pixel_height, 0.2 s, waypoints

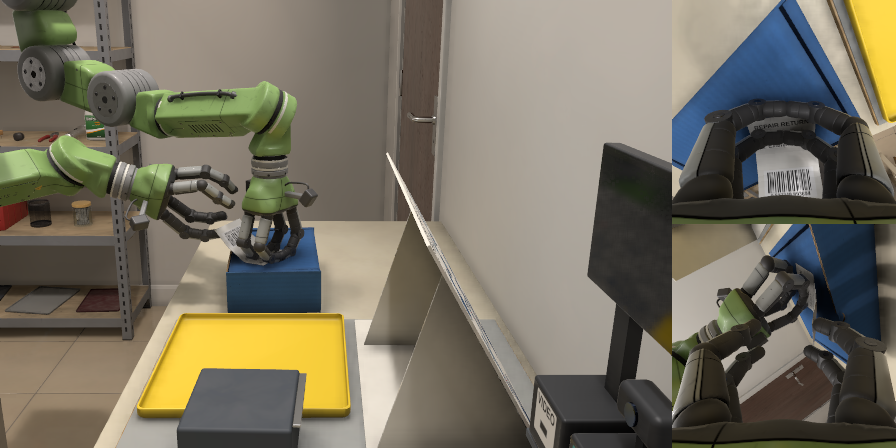R -187 304 1093, 93 32 17, -36 83 43, 56, tips 19 -32 146, 18 40 145, -18 32 147, -18 -32 147. L -104 389 1077, 1 100 0, -58 0 -81, 0, tips 18 7 128, 18 -3 128, -18 -5 129, -18 5 128. Base. Camera 456, 0 29 96, 100 -1 0

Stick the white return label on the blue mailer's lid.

R225212160488508517503t500500500i500503500m500500500r500499500 L270260060500500501501t500485491i500521484m500524484r500477484 B500500500
